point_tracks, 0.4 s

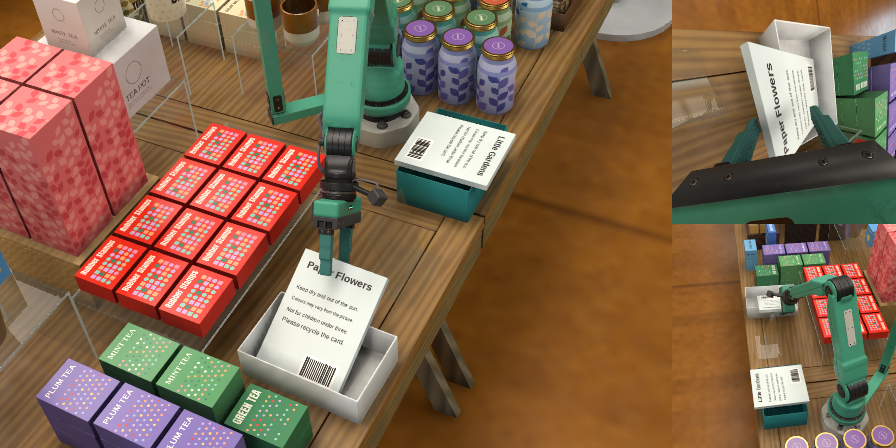R -1 73 1635, -5 99 16, -40 13 -91, 70. Camera 1350, -7 -69 -72
0: (337.5, 197.7, 1.616)
1: (344.1, 259.7, 1.676)
2: (323.8, 268.1, 1.594)

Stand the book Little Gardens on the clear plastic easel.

0: (345.0, 156.9, 1.579)
1: (351.0, 216.0, 1.651)
2: (337.9, 228.9, 1.584)
